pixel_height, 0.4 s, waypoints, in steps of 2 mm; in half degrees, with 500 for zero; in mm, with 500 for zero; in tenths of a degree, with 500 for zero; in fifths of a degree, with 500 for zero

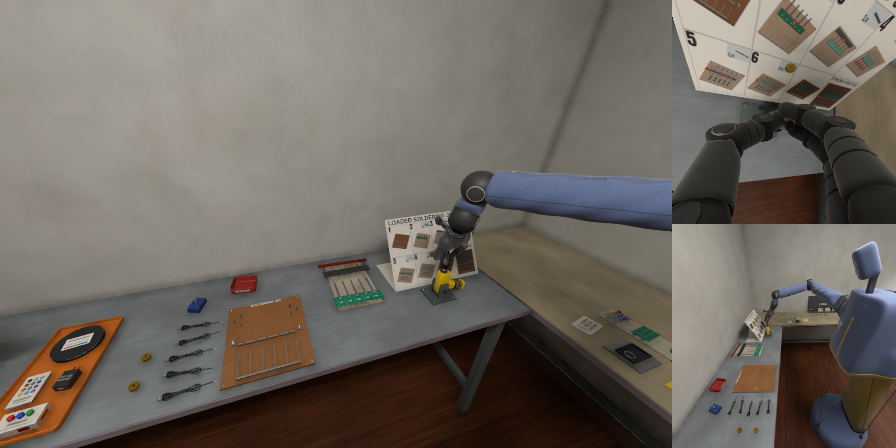R 409 522 769, 17 84 52, 89 -36 29, 0, tips 0 -11 175, 15 2 174, -15 16 178. Base. Head -16 27. Camera 1522, 0 46 89, 100 0 0

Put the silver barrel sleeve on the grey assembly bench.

R445252502t500512494i500497498m500486495 B500500500
